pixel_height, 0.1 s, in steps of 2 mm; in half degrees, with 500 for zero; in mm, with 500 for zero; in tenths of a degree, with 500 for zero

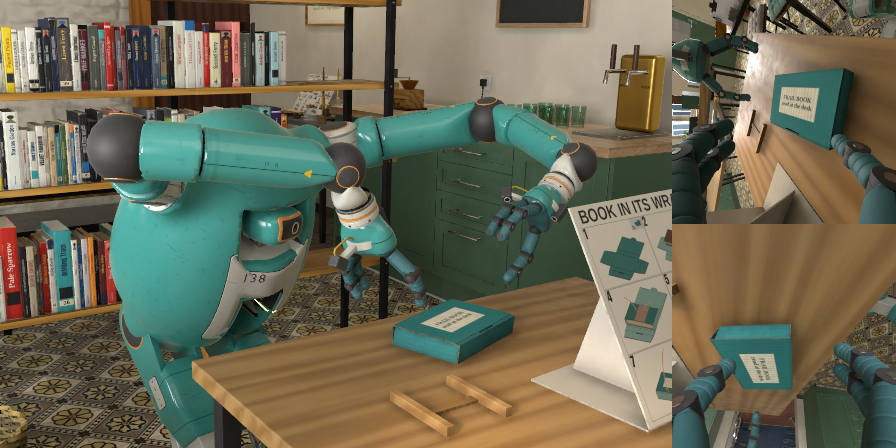R 88 392 1191, 33 89 32, -76 5 65, 99, tips 0 -58 146, 12 58 147, -12 59 147. L 288 357 1296, -62 59 -52, 32 80 51, 99, tips 0 58 146, 12 -58 147, -12 -58 147. Base. Camera 1308, 0 23 97, 100 -1 0

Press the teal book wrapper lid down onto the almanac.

R386309444501498505499t500500499i500499500m500497500 L489269459501494493499t500500499i500502500m500502500 B500500500
